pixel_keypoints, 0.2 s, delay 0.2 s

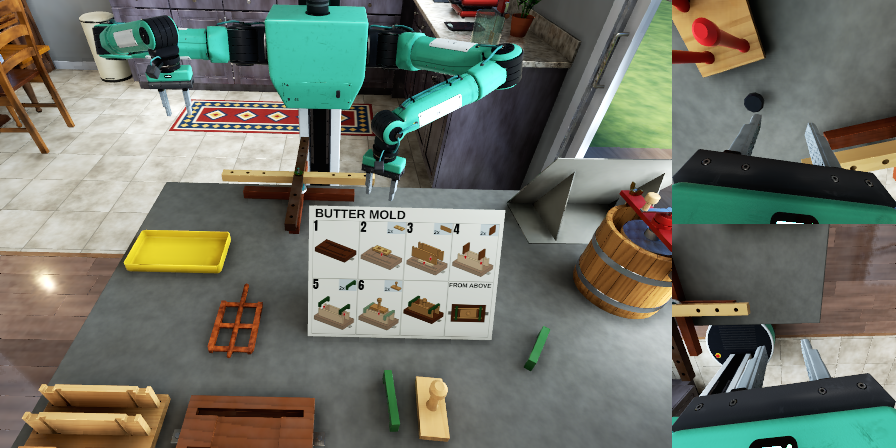R -449 -324 1127, -2 76 65, -99 8 -12, 46. L 129 -92 1151, -3 76 65, -90 -30 31, 60. Base. Camera 787, 2 -76 -65

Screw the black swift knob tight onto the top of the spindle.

R333267500355329500331331500 L563427514546471513571484513 B500500500
